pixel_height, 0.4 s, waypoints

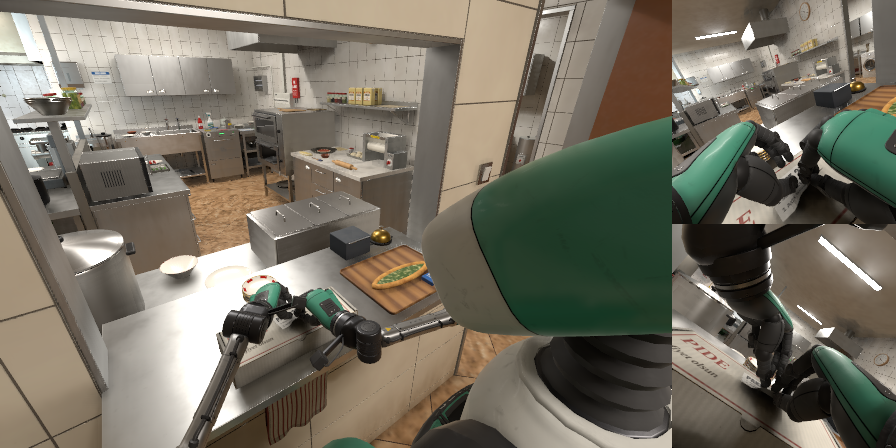R -88 523 595, -48 70 53, -45 -72 53, 0, tips 15 41 124, 24 50 125, 6 50 125, -10 42 56, -22 41 51. L -125 518 608, 29 84 47, 26 40 -88, 17, tips 15 -30 125, 24 -63 125, 7 -63 126, -10 -40 66, -21 -39 60. Base. Camera 606, 0 42 91, 100 0 0

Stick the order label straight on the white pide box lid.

R300312082500500500501t503520492i497489495m499491495r500499500l501499501 L287311075500500500499t500500500i500500500m500500500r500500500l500500500 B500500500
